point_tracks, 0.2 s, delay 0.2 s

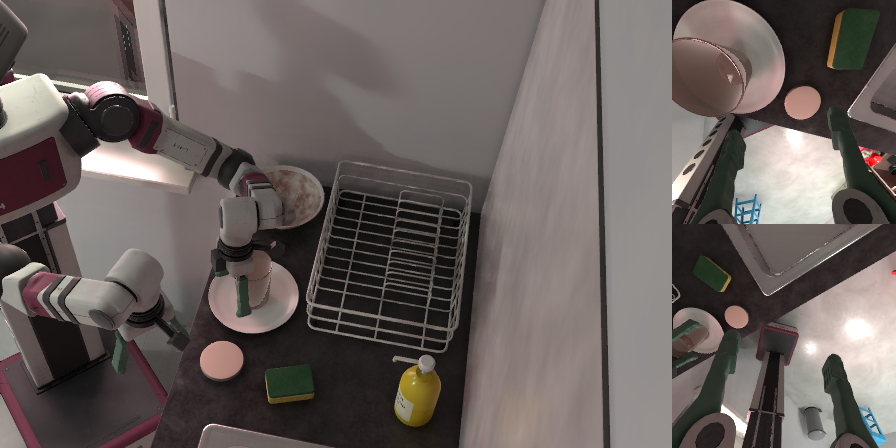R -309 207 1417, -6 62 78, -82 41 -39, 100. L -207 134 1710, -12 71 69, 44 66 -61, 100. Camera 1594, 6 -62 -78
0: (141.5, 308.1, 1.324)
1: (181.9, 330.5, 1.441)
2: (116.7, 364.4, 1.394)
10: (234.4, 248.4, 1.627)
11: (243.5, 311.1, 1.674)
12: (221.7, 268.9, 1.746)

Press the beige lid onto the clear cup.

0: (141.5, 307.8, 1.324)
1: (181.9, 330.1, 1.441)
2: (116.8, 364.0, 1.394)
10: (224.5, 293.4, 1.638)
11: (234.7, 352.8, 1.691)
12: (207.4, 310.0, 1.755)
